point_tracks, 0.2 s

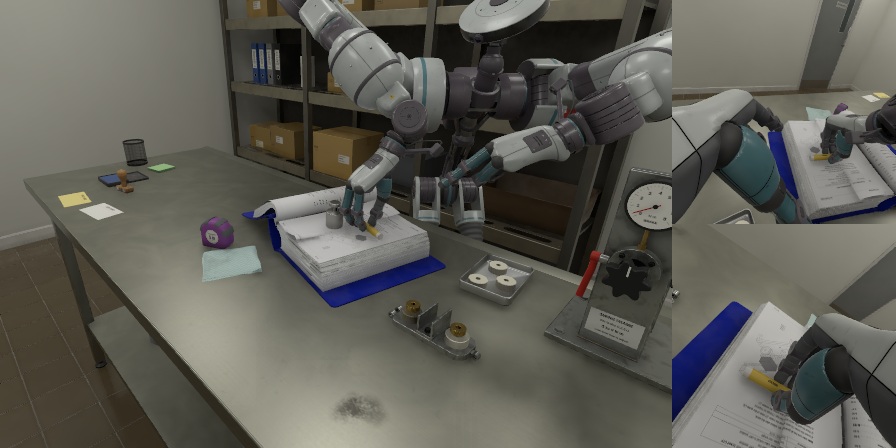R 72 -6 960, -4 88 47, -87 20 -46, 9, tips 23 43 152, 30 72 154, 6 73 153. L 273 -87 811, -43 45 78, 81 -19 56, 84, tips 22 14 152, 30 -130 154, 8 -50 80. Camera 477, 1 -91 -41
0: (369.2, 173.0, 0.904)
1: (370.2, 219.1, 0.967)
2: (360.0, 221.6, 0.953)
3: (0.023, 0.043, 0.152)
4: (0.030, 0.072, 0.154)
5: (0.006, 0.073, 0.153)
10: (517.7, 143.9, 0.717)
11: (486.1, 176.6, 0.840)
12: (454.1, 183.3, 0.782)
13: (0.022, 0.014, 0.152)
14: (0.030, -0.130, 0.154)
15: (0.008, -0.050, 0.080)

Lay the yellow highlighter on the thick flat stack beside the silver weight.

0: (369.2, 173.1, 0.904)
1: (368.6, 219.6, 0.965)
2: (361.6, 221.3, 0.956)
3: (0.025, 0.055, 0.149)
4: (0.030, 0.062, 0.151)
5: (0.006, 0.069, 0.152)
10: (517.8, 143.8, 0.717)
11: (486.1, 176.6, 0.840)
12: (454.2, 183.2, 0.782)
